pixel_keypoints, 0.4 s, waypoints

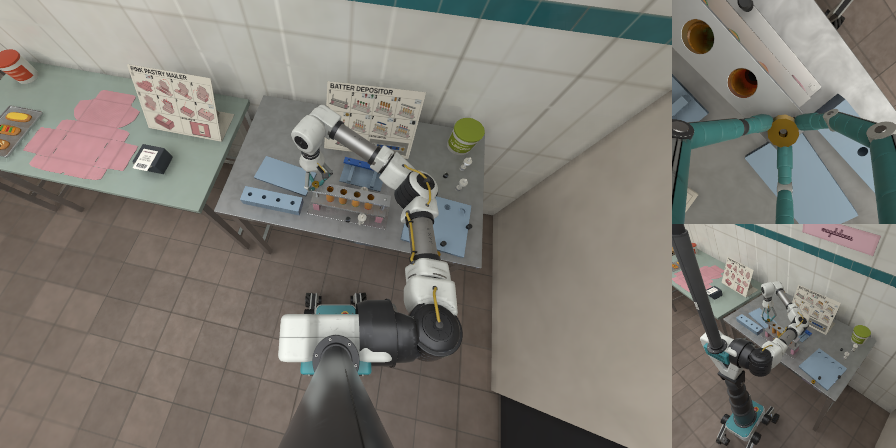R -81 -158 1040, 0 36 93, -100 9 -3, 22, tips 0 -18 198, 15 9 198, -14 9 198. Base. Head 0 69. Camera 1095, 0 -36 -93

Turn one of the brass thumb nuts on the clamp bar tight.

R476414499482441497475437502t500521492i472484487m526479486 B500500500
